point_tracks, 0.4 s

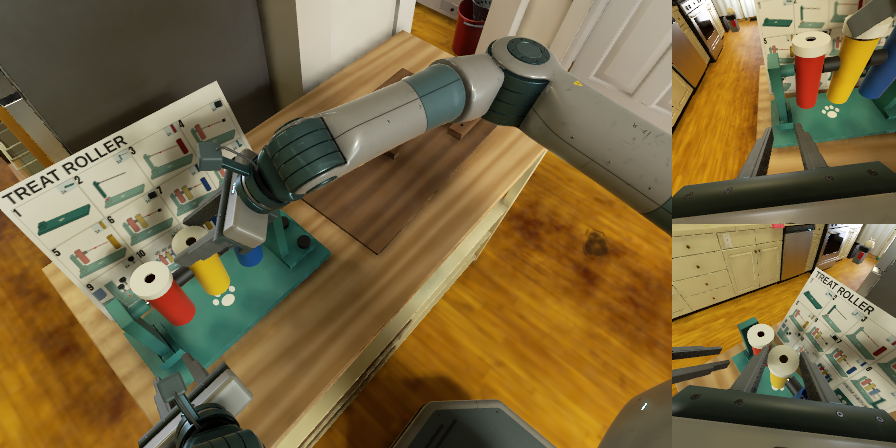R -221 23 595, -72 39 57, -2 -84 55, 56. L -246 231 606, -54 -7 84, 69 -61 39, 40. Base. Camera 1623, 0 -54 -84
0: (234.7, 205.7, 0.526)
1: (184.1, 260.9, 0.574)
2: (193.3, 217.7, 0.616)
10: (193.3, 409.7, 0.505)
11: (191.3, 358.6, 0.618)
12: (158.3, 388.0, 0.594)
base: (0.000, 0.000, 0.000)

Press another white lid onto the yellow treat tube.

0: (236.4, 208.0, 0.531)
1: (187.1, 259.4, 0.582)
2: (194.8, 221.9, 0.618)
10: (193.3, 409.6, 0.505)
11: (191.4, 358.5, 0.618)
12: (158.3, 387.9, 0.594)
